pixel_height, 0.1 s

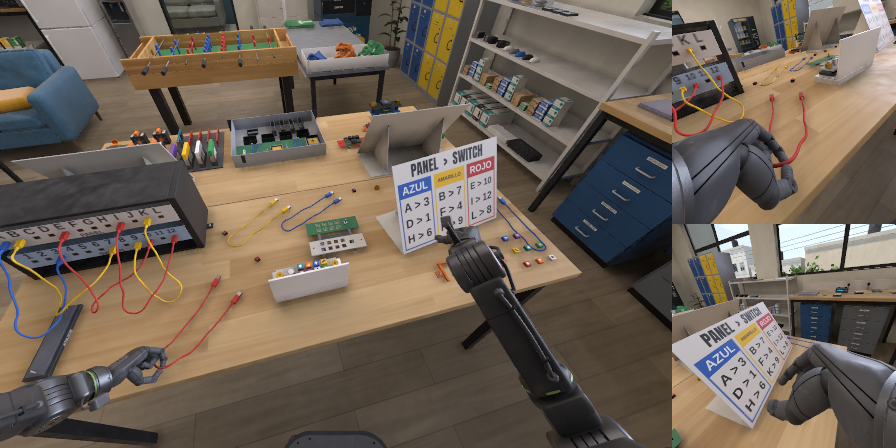R 260 487 401, -30 71 64, 91 0 42, 12, tips 13 22 104, 13 56 105, 6 36 62, -8 34 55, -18 33 50. L -417 714 169, 48 88 -2, -3 0 -100, 0, tips 15 -30 90, 16 -44 92, 6 -38 53, -9 -36 47, -18 -35 43. Base. Head 0 48. Camera 742, 0 75 67, 100 0 0

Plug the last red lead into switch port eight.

R444234255500500500499t500500500i500501500m500500500r500500500l499500499 L165372009500500500501t501493497i501506497m500500501r500500500l500500500 B500500500
